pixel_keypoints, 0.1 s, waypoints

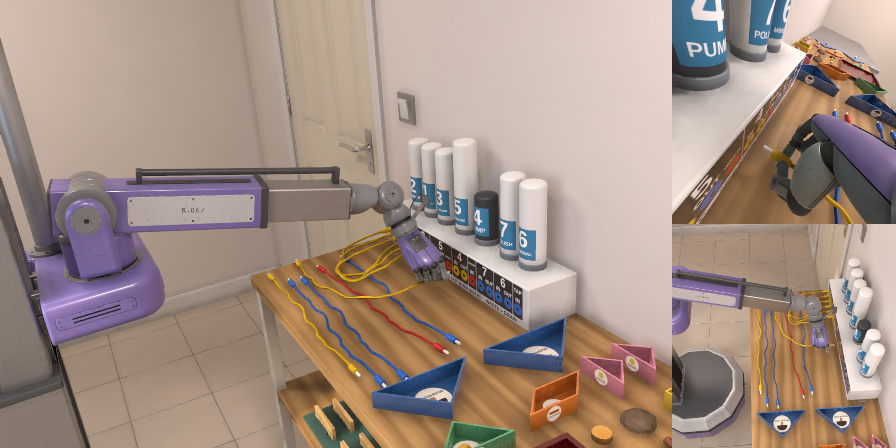R 239 132 1548, 30 77 57, 43 42 -80, 0, tips 19 37 104, 19 59 104, 7 32 69, -8 28 63, -17 31 55. Base. Camera 767, -11 -92 -38

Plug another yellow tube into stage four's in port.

R597521504603576503607582504t500512492i502489493m500500500r499501500l501500502 B500500500
